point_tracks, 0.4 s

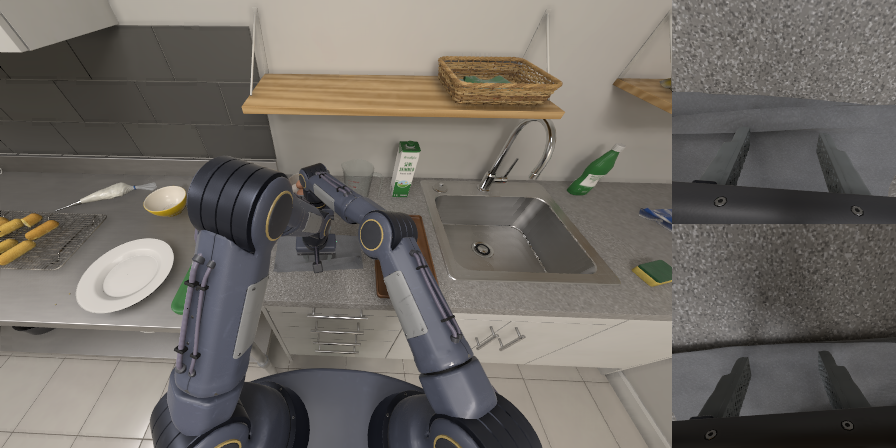R -62 26 855, 0 72 69, 100 -3 2, 61. L -57 107 783, -1 50 87, -100 2 -2, 60. Base. Head 3 48. Camera 695, 0 -67 -74
0: (315.3, 204.0, 0.772)
1: (305.7, 230.8, 0.854)
2: (328.8, 230.2, 0.856)
10: (314.8, 240.0, 0.679)
11: (304.6, 256.5, 0.782)
12: (329.7, 255.9, 0.784)
base: (0.000, 0.000, 0.000)
head: (0.052, 0.835)

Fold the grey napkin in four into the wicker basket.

0: (315.4, 207.4, 0.778)
1: (305.8, 233.6, 0.861)
2: (328.8, 233.1, 0.863)
10: (315.2, 242.4, 0.691)
11: (305.1, 258.4, 0.794)
12: (329.8, 257.8, 0.796)
